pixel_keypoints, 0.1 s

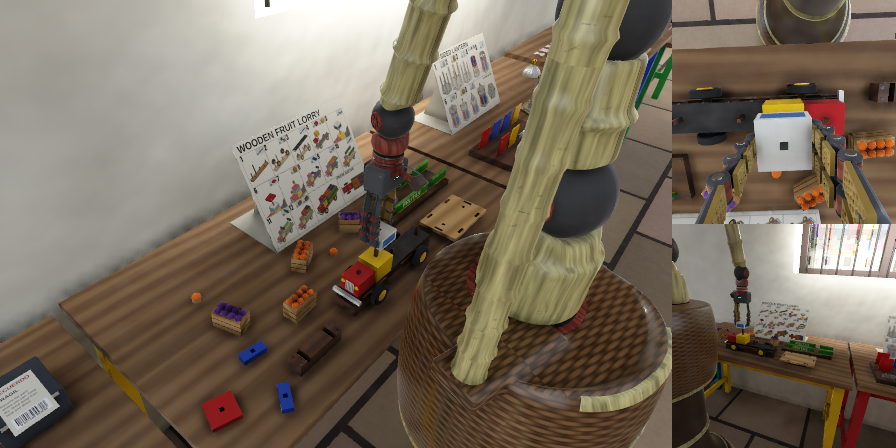R 97 12 1105, -4 78 62, -64 45 -62, 57. Base. Camera 871, 4 -78 -62

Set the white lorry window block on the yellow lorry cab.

R547444503550499500532519506 B500500500
